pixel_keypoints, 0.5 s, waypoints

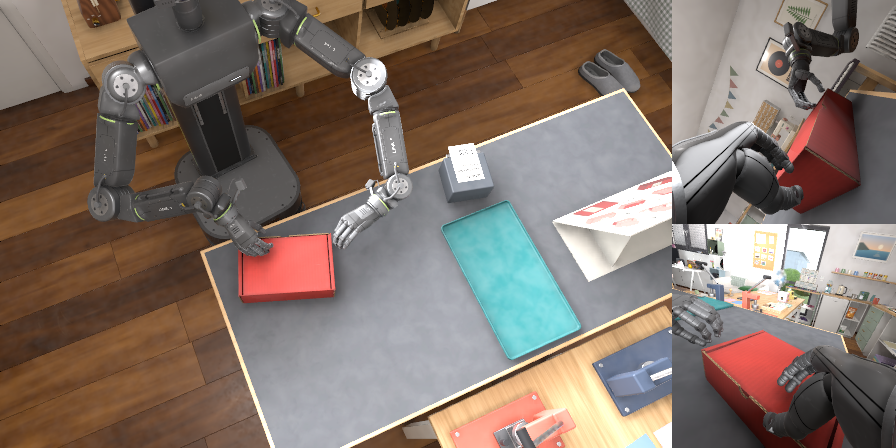R -182 38 1422, 49 20 85, 39 82 -42, 33, tips 12 16 104, 18 62 105, 3 63 105, -11 57 102, -23 64 92. L 15 42 1446, -41 78 48, 70 -7 71, 21, tips 12 -19 104, 16 -45 102, 3 -60 105, -10 -60 102, -23 -62 92. Base. Camera 1440, 3 -36 -93

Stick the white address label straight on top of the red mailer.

R390486476418490477424512479t500500500i500499500m500500500r501505500l500500500 L531443482518498485505500481t500500500i502485504m500499500l500500500 B500500500
